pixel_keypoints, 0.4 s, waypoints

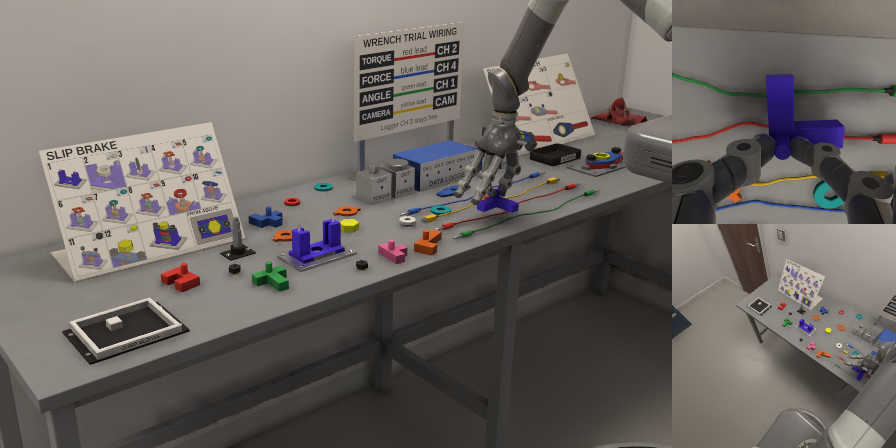R 414 -90 2071, -3 93 35, -81 19 -56, 10, tips 0 -19 176, 30 107 171, 0 14 178, -30 107 171. Base. Camera 1582, -1 -93 -38

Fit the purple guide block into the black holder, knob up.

R664375494662442493657444496t500506498i500501499m500491496r500501499
